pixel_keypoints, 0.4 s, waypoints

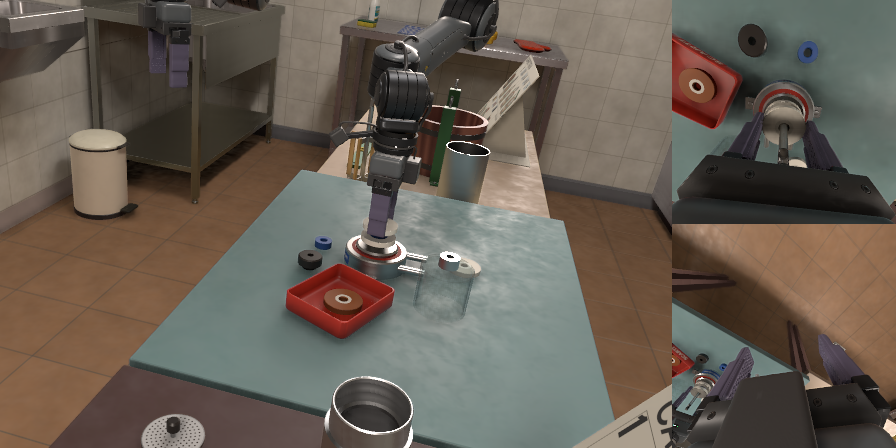R -297 -267 1069, -12 90 43, -55 -42 73, 94. L 74 -6 994, -12 90 43, 28 -38 88, 56. Camera 492, 12 -90 -43

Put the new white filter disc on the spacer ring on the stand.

R332167500344286500321263500 L555390500550478507538510493
